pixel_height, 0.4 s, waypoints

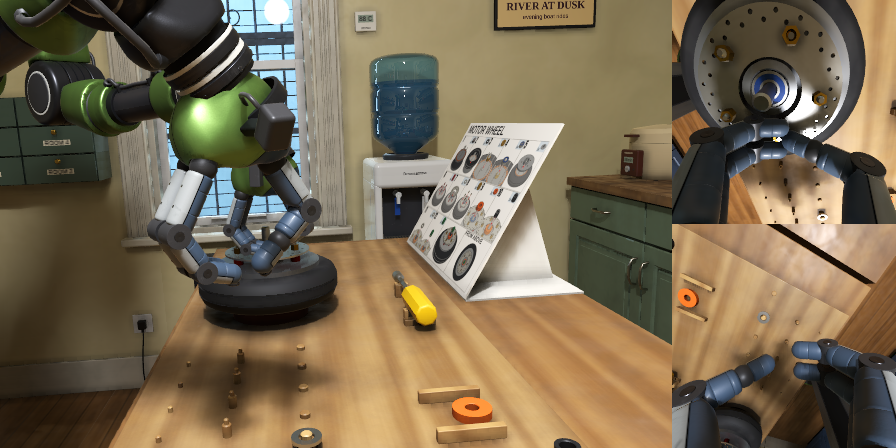R -76 116 413, 0 100 0, -81 0 -59, 16, tips 0 -17 130, 12 16 131, -12 16 131. L -99 179 740, -2 100 1, 98 2 -20, 0, tips 0 7 127, 12 -5 129, -12 -3 128. Base. Camera 284, -1 18 98, 100 4 0

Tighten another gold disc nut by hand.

R242277169500500500501t500501500i500500500m500500500 L267257104499524497500t500495497i500502499m500500500 B500500500
